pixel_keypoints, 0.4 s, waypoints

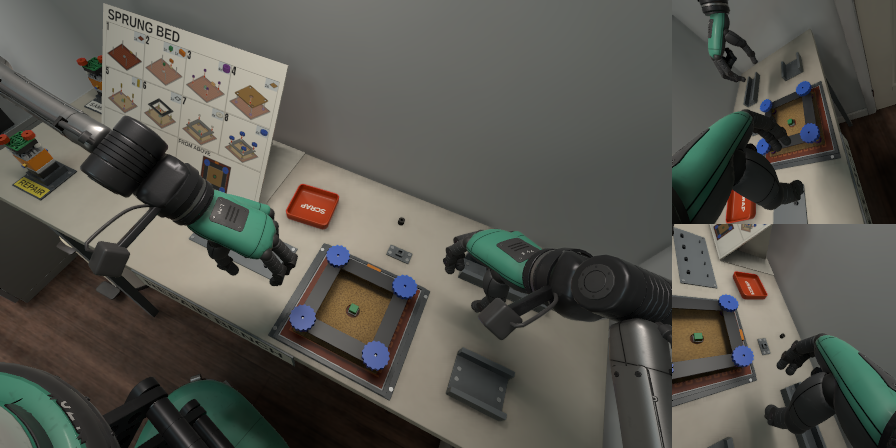R 188 87 509, -4 55 83, -31 -80 51, 48, tips 15 15 124, 24 78 125, 7 78 125, -10 40 66, -22 39 59. L -116 67 504, -4 56 83, -99 -13 4, 47, tips 15 -16 124, 24 -78 125, 6 -78 125, -10 -40 66, -21 -39 60. Base. Camera 603, 4 -56 -83

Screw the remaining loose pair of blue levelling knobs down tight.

done
